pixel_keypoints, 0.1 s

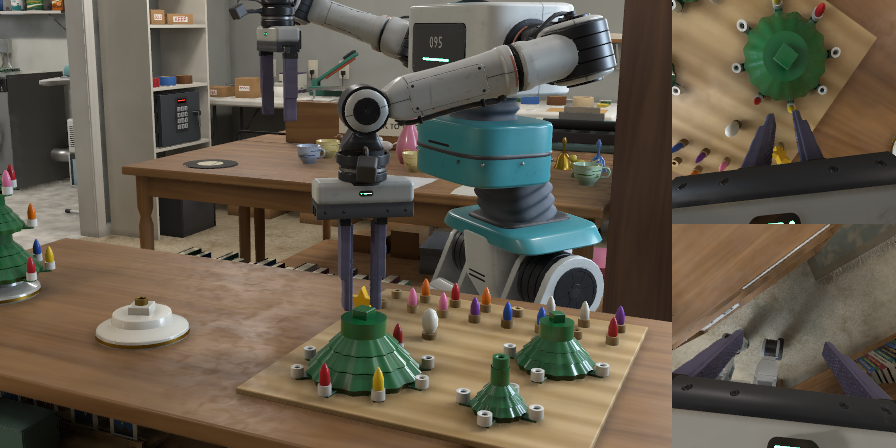R -114 -224 1721, 0 97 23, -38 -21 90, 128. L 35 103 1171, 0 97 23, -98 4 -17, 28. Base. Camera 1203, 0 -97 -23

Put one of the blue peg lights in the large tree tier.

R441240500 L555466510537595510570592510 B500500500
